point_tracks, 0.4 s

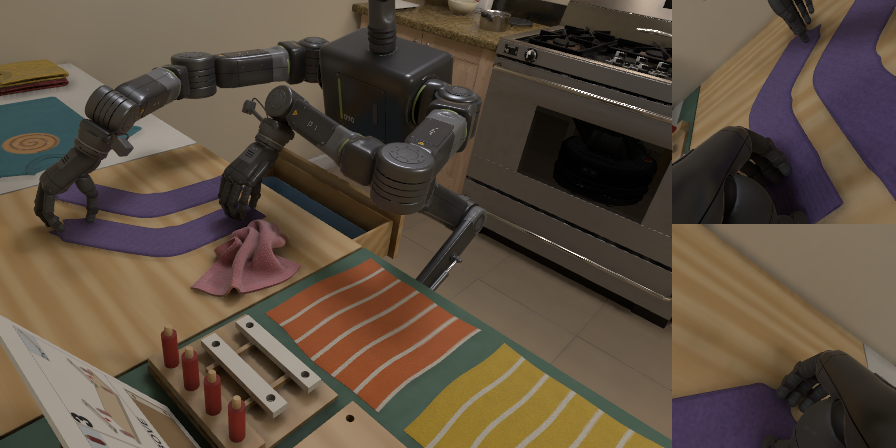R -494 -6 984, -8 84 54, -80 27 -54, 38, tips 15 20 125, 21 73 125, 4 73 125, -12 74 122, -28 76 110. L -194 -37 1079, -8 84 54, 69 -34 63, 38, tips 15 -20 124, 21 -73 125, 4 -74 126, -12 -74 122, -28 -76 110. Base. Camera 739, 9 -84 -54
0: (59.9, 162.4, 0.919)
1: (89.3, 215.7, 1.000)
2: (56.3, 223.9, 0.968)
3: (0.015, 0.020, 0.125)
4: (0.021, 0.073, 0.125)
5: (0.004, 0.073, 0.125)
6: (-0.012, 0.074, 0.122)
7: (-0.028, 0.076, 0.110)
10: (240.2, 152.2, 1.014)
11: (252.3, 200.6, 1.098)
12: (229.6, 209.6, 1.061)
13: (0.015, -0.020, 0.124)
14: (0.021, -0.073, 0.125)
15: (0.004, -0.074, 0.126)
16: (-0.012, -0.074, 0.122)
17: (-0.028, -0.076, 0.110)
base: (0.000, 0.000, 0.000)

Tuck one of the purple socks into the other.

0: (59.9, 162.5, 0.920)
1: (86.6, 216.4, 0.997)
2: (59.3, 223.3, 0.971)
3: (0.015, 0.026, 0.125)
4: (0.021, 0.069, 0.125)
5: (0.004, 0.068, 0.125)
6: (-0.012, 0.068, 0.122)
7: (-0.028, 0.073, 0.110)
10: (240.4, 152.1, 1.014)
11: (250.6, 201.2, 1.095)
12: (231.6, 208.8, 1.064)
13: (0.015, -0.025, 0.124)
14: (0.021, -0.069, 0.125)
15: (0.004, -0.068, 0.125)
16: (-0.012, -0.069, 0.122)
17: (-0.028, -0.072, 0.110)
